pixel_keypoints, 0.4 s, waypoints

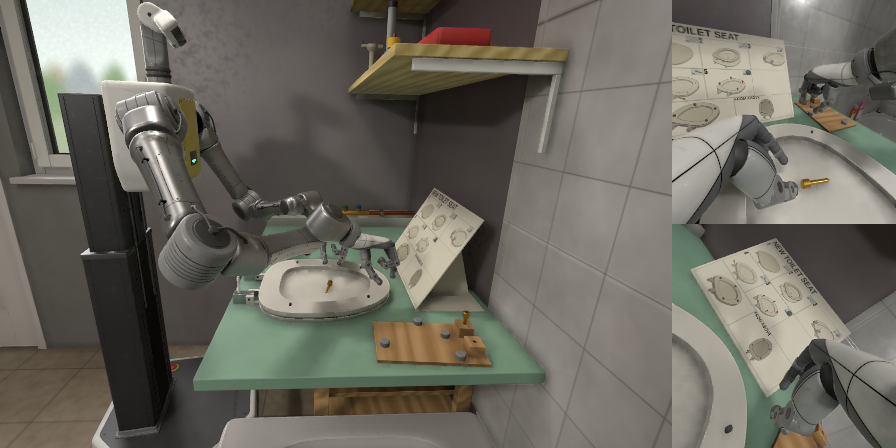R 135 142 913, 33 93 15, 89 -36 28, 14, tips 15 28 133, 17 69 134, 7 47 79, -11 44 71. L -11 114 1064, -12 92 -38, -99 -6 15, 16, tips 15 -28 135, 16 -73 136, 7 -47 80, -11 -43 72. Base. Camera 1281, 2 -95 -30

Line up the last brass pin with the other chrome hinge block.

R561527463579595427588583446t500500501i500504501m500500501r500500500 L501510490491563491500564491t500500500i500500500m500500500r500499499 B500500500
